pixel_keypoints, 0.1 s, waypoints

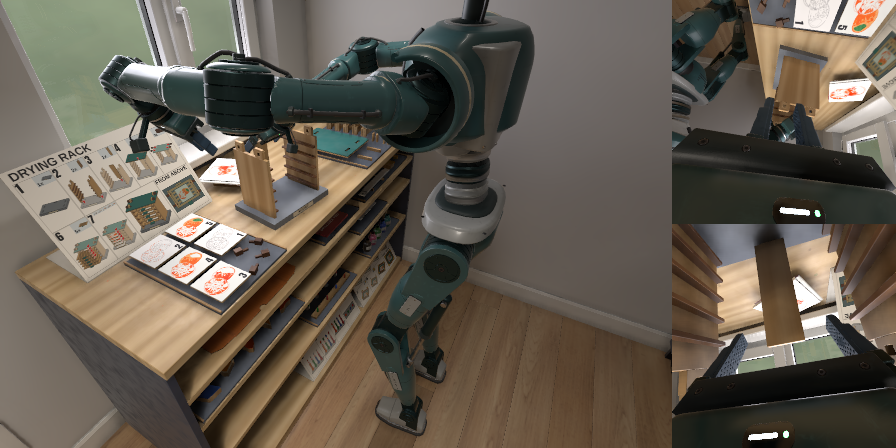R -225 -239 1112, -55 31 78, -62 48 -62, 110. L -286 -169 812, 37 38 85, -79 -36 50, 28. Base. Camera 654, -2 -80 -60

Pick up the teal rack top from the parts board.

R444346492441368493409390492 L328332500 B500500500
